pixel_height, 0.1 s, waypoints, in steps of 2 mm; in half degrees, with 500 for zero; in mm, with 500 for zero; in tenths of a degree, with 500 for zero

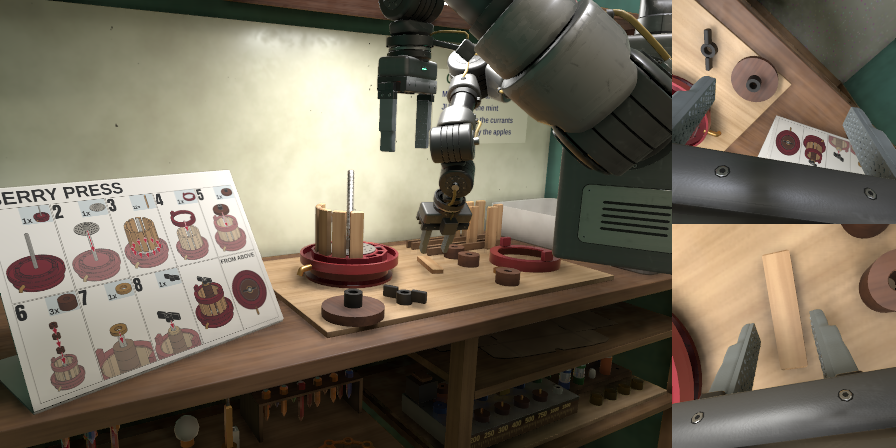R 238 302 1216, -10 87 48, 98 1 19, 44. L 107 37 813, 0 100 0, -54 0 -84, 110. Base. Camera 1169, 0 20 98, 100 -2 0

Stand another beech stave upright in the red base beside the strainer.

R433247432501503499500 L405141566 B500500500
